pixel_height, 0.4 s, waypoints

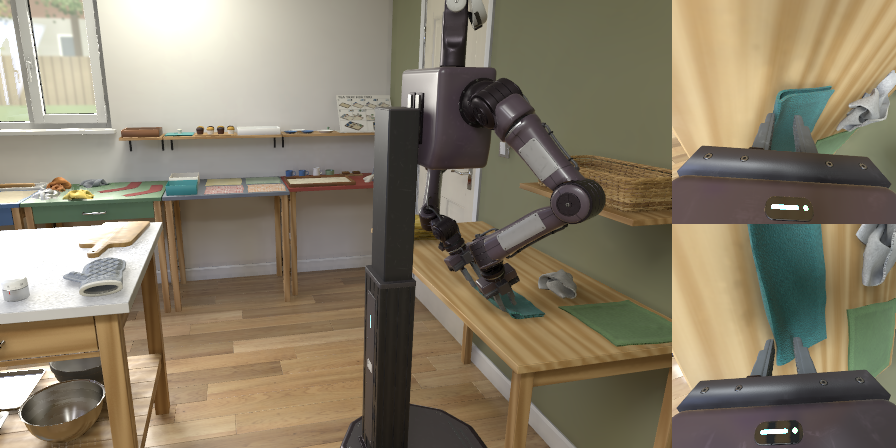R 517 633 1377, 46 86 23, 86 -49 11, 26. L 477 634 1563, 54 83 -16, 82 -47 33, 26. Base. Camera 676, 0 27 96, 100 0 0

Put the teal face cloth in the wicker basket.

R504297064500500500500 L472273062500500500500 B500500500
